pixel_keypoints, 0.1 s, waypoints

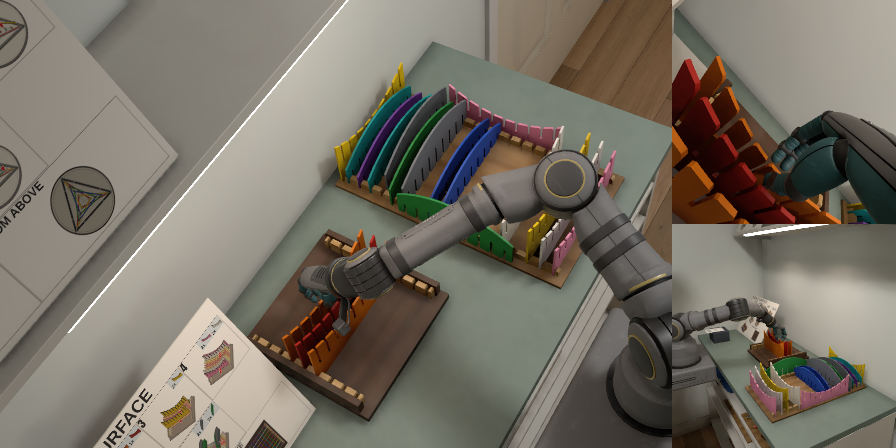R -26 129 1564, 10 49 87, -84 -43 34, 12, tips 12 27 104, 17 51 105, 3 52 105. Base. Camera 1453, -14 -55 -83

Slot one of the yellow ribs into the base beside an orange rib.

R473537471491595472472580474t500500500i500500500m500500500 B500500500
